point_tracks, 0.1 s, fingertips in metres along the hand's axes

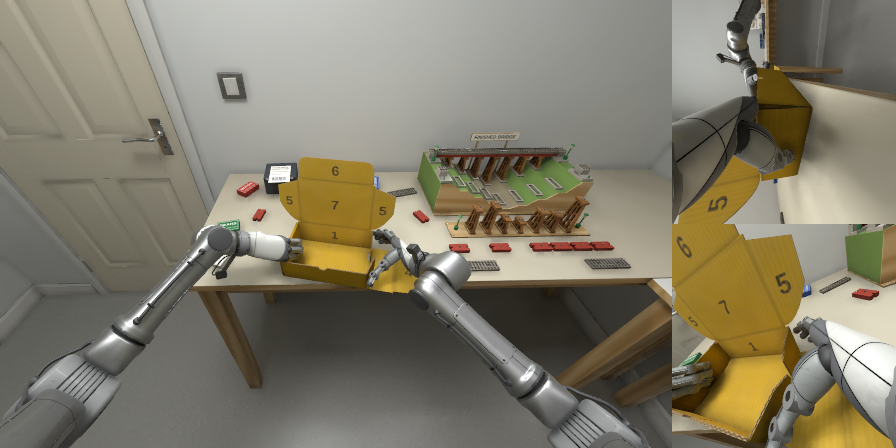R 88 94 788, -84 32 45, 20 -59 78, 104, tips 6 -39 115, 25 143 111, 7 143 112, -12 143 108. L -132 74 823, 32 1 95, -94 -13 32, 6, tips 17 -41 133, 24 -63 134, 7 -63 134, -11 -65 131. Base. Camera 1480, 0 -75 -66
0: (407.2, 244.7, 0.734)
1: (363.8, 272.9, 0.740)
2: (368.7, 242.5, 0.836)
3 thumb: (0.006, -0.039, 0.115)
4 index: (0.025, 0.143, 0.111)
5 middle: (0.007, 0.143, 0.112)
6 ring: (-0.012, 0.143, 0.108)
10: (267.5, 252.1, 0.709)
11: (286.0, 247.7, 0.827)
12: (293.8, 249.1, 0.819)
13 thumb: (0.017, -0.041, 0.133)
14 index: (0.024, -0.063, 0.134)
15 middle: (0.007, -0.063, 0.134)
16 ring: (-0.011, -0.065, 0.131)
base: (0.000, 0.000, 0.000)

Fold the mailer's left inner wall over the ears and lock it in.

0: (402.3, 245.1, 0.739)
1: (359.2, 273.1, 0.744)
2: (364.7, 242.9, 0.841)
4 index: (0.025, 0.142, 0.112)
10: (267.9, 255.3, 0.716)
11: (287.4, 249.8, 0.833)
12: (293.5, 251.0, 0.826)
13 thumb: (0.017, -0.051, 0.129)
14 index: (0.024, -0.058, 0.133)
15 middle: (0.007, -0.062, 0.134)
16 ring: (-0.011, -0.064, 0.130)
